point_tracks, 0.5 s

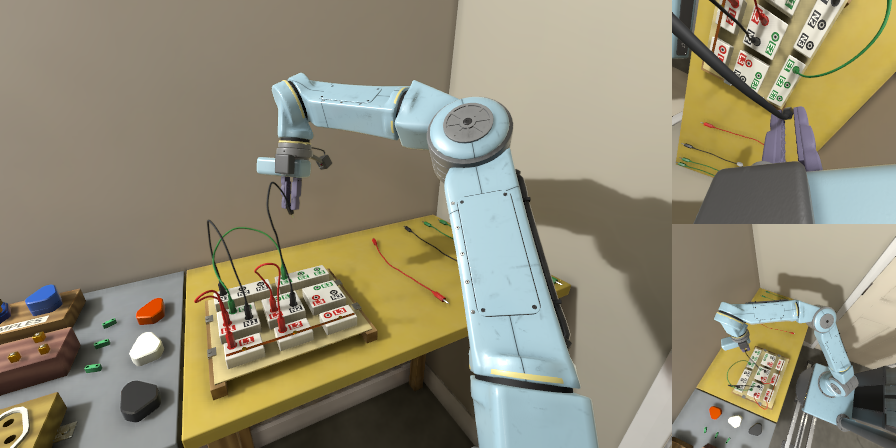R -87 -42 620, -7 98 20, -90 -14 41, 10. Camera 426, -4 -91 -41
0: (294.2, 140.7, 0.597)
1: (298.3, 203.1, 0.614)
2: (285.5, 201.3, 0.627)

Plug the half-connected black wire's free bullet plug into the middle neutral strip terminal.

0: (258.6, 155.0, 0.614)
1: (256.0, 214.7, 0.598)
2: (246.5, 214.1, 0.603)
